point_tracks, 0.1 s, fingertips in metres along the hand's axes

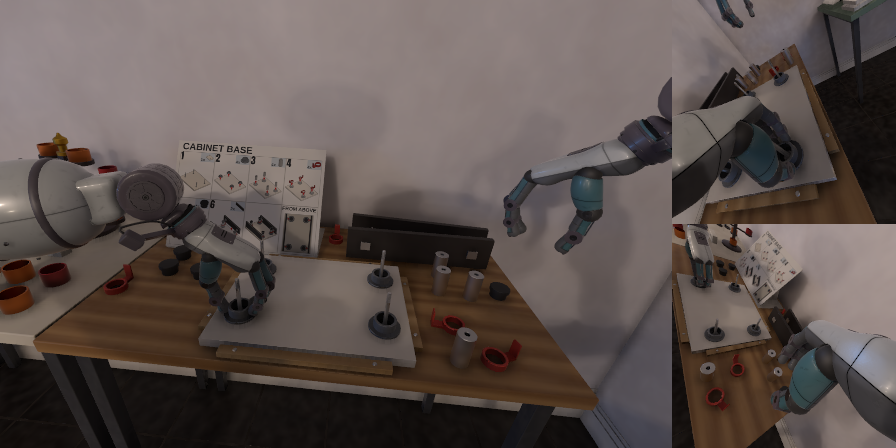R 349 16 512, -5 90 43, -58 -37 72, 52, tips 21 22 153, 34 94 154, 9 94 154. L -187 153 577, -4 90 43, -99 2 -15, 34, tips 21 -31 153, 34 -86 154, 9 -85 153. Camera 436, 5 -90 -43
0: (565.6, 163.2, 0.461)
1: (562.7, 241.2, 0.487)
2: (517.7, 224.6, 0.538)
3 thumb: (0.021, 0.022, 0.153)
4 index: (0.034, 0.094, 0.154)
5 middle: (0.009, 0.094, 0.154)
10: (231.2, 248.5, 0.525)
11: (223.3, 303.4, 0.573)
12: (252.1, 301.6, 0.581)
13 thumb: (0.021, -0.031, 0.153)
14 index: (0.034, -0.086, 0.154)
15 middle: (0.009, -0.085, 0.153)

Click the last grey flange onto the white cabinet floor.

0: (564.9, 163.4, 0.463)
1: (562.0, 241.1, 0.488)
2: (517.3, 224.7, 0.540)
10: (232.2, 248.8, 0.526)
11: (227.1, 303.2, 0.575)
12: (248.7, 302.1, 0.581)
13 thumb: (0.022, -0.035, 0.152)
14 index: (0.033, -0.084, 0.153)
15 middle: (0.008, -0.083, 0.153)
